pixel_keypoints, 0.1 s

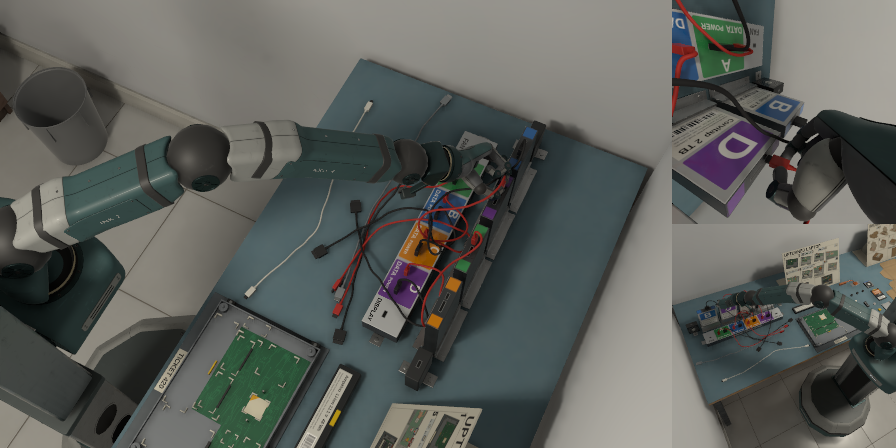R 318 -68 1422, 76 59 26, 44 -77 46, 2, tips 18 34 106, 18 57 108, 6 45 63. Base. Camera 1431, -7 -44 -89

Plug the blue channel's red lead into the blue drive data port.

R624385500668449501672438499t500504498i501495497m500500500 B500500500
